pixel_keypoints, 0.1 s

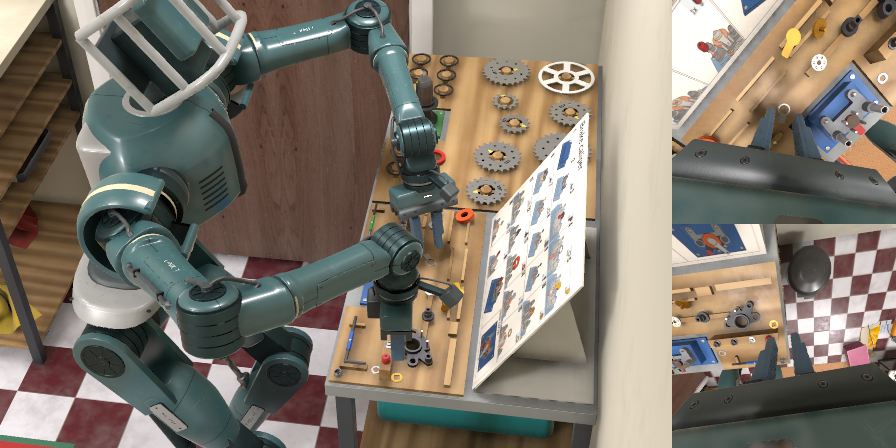R 97 191 1750, 5 74 67, -7 67 -74, 20. L 167 35 2015, 14 88 46, -94 27 -22, 26. Base. Camera 1428, -5 -74 -67

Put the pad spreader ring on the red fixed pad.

R560600500 L587444494578527505599519504
